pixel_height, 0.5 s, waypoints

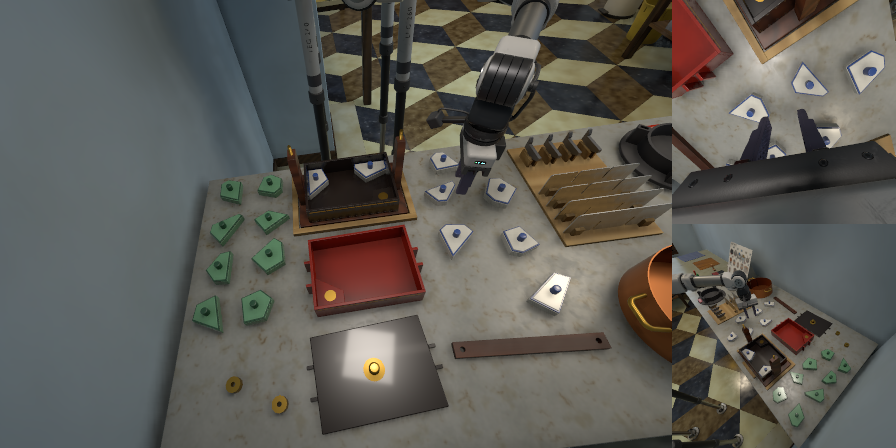R 223 501 433, -3 100 0, 20 1 98, 38. Base. Camera 623, -8 83 56, 100 9 0

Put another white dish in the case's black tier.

R506167105499507497500
